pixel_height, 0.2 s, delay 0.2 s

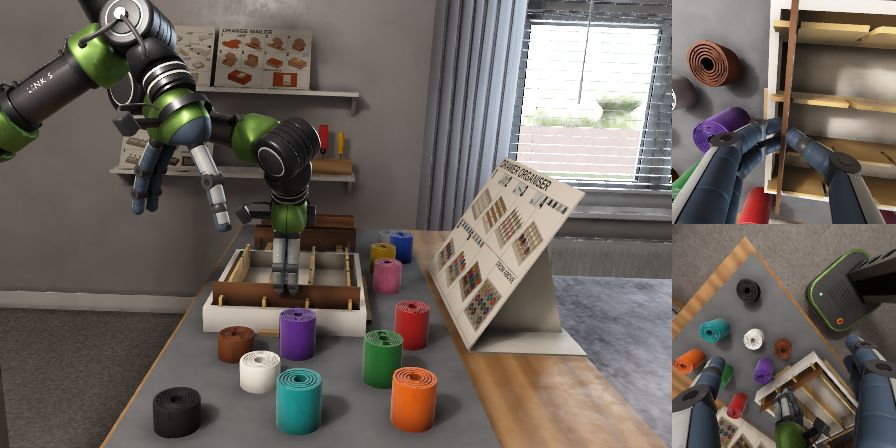R -193 172 737, 0 100 0, -82 0 57, 126, tips 0 -75 146, 12 74 147, -12 74 147. L -68 329 906, -1 100 -8, 1 8 100, 0, tips 0 8 145, 12 -8 146, -12 -8 146. Base. Camera 415, 1 24 97, 100 -4 0

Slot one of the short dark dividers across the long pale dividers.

R181210243500500500500i500500500m500500500 L285295066500500499500t500480490i500516493m500517492 B500500500
